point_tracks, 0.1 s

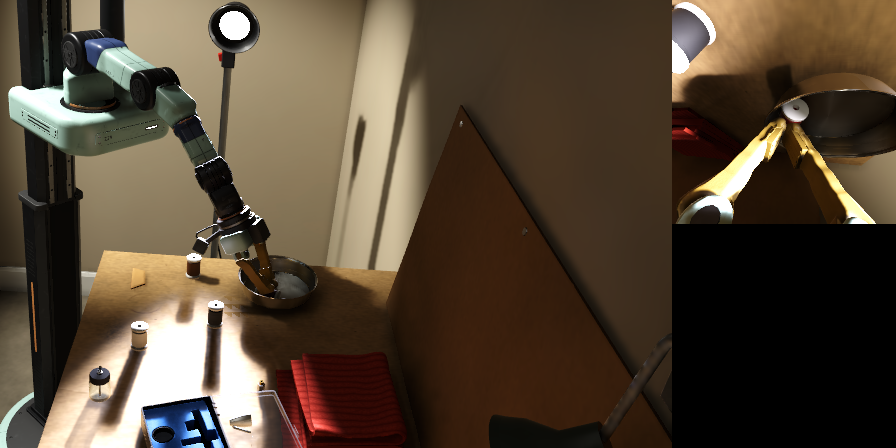R -125 111 1420, 39 88 27, 33 -41 85, 0. Camera 1741, 14 -87 -48
0: (238.3, 226.4, 1.387)
1: (264.2, 286.6, 1.412)
2: (268.6, 281.4, 1.429)

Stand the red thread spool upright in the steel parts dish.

0: (238.5, 226.9, 1.389)
1: (264.3, 287.0, 1.414)
2: (268.7, 281.8, 1.431)
